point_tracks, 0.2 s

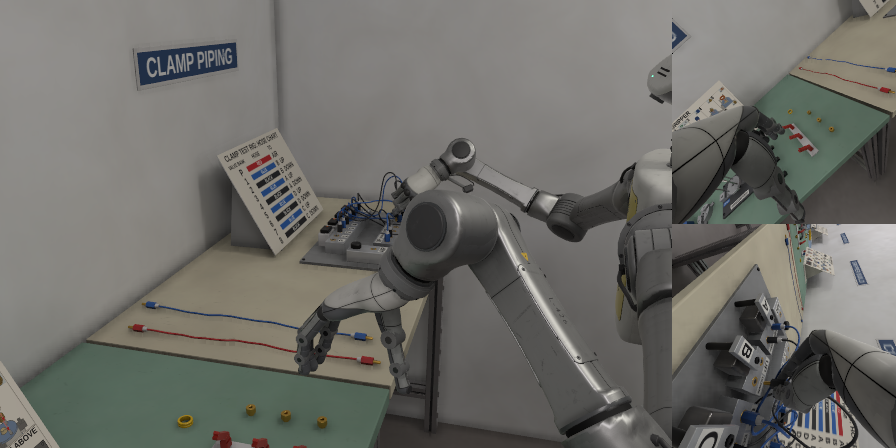R 169 -37 1739, -58 55 61, -59 24 -77, 0, tips 17 39 133, 18 61 135, 7 48 67, -11 46 60. L 29 179 776, 1 95 32, 89 13 -43, 104, tips 9 10 133, 25 -112 135, 7 -113 135, -11 -113 131. Base. Camera 1469, -1 -95 -32
0: (424.3, 184.2, 1.667)
1: (397.5, 208.7, 1.747)
2: (393.8, 210.3, 1.732)
3: (0.017, 0.039, 0.133)
4: (0.018, 0.061, 0.135)
5: (0.007, 0.048, 0.067)
6: (-0.011, 0.046, 0.060)
10: (358.3, 278.3, 0.738)
11: (405.4, 379.3, 0.750)
12: (314.5, 356.3, 0.803)
13: (0.009, 0.010, 0.133)
14: (0.025, -0.112, 0.135)
15: (0.007, -0.113, 0.135)
16: (-0.011, -0.113, 0.131)
base: (0.000, 0.000, 0.000)

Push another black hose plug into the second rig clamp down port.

0: (424.4, 186.0, 1.668)
1: (397.5, 210.3, 1.749)
2: (393.8, 211.8, 1.733)
3: (0.021, 0.074, 0.116)
4: (0.024, 0.027, 0.116)
5: (0.007, 0.048, 0.068)
10: (358.1, 278.5, 0.738)
11: (405.3, 379.3, 0.750)
12: (314.4, 356.4, 0.803)
